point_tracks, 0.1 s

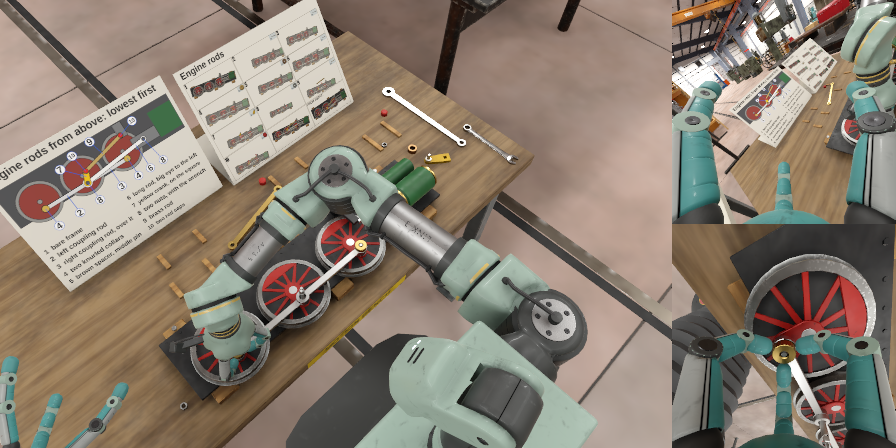R -192 252 1040, 1 54 84, 17 -83 53, 30, tips 0 -23 133, 20 11 133, -20 12 133. L -386 232 751, 7 -80 60, 100 6 -3, 142, tips 0 82 147, 71 -41 147, -71 -41 147. Base. Camera 1071, 0 -54 -84
0: (226.1, 328.8, 0.939)
1: (233.5, 364.0, 1.026)
2: (240.4, 339.5, 1.053)
3: (0.000, -0.023, 0.133)
4: (0.020, 0.011, 0.133)
5: (-0.020, 0.012, 0.133)
10: (26.7, 479.4, 0.680)
11: (118.3, 391.1, 0.749)
12: (5.6, 383.0, 0.753)
13: (0.000, 0.082, 0.147)
14: (0.071, -0.041, 0.147)
15: (-0.071, -0.041, 0.147)
base: (0.000, 0.000, 0.000)

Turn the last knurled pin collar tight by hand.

0: (226.3, 328.8, 0.939)
1: (242.0, 362.7, 1.028)
2: (232.7, 340.7, 1.052)
5: (-0.020, 0.011, 0.133)
10: (26.6, 479.3, 0.679)
11: (118.3, 391.1, 0.749)
12: (5.6, 382.9, 0.753)
